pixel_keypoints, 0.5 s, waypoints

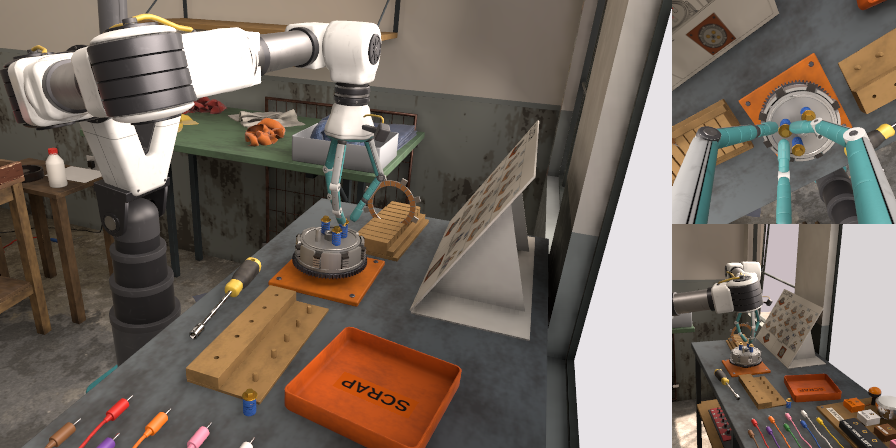R 17 -16 953, -4 92 40, -99 1 -14, 17, tips 0 -15 200, 13 7 199, -12 7 200. Base. Camera 482, 4 -92 -40

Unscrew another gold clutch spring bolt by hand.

R512390499512492478504480521t500500500i501500500m500500500 B500500500
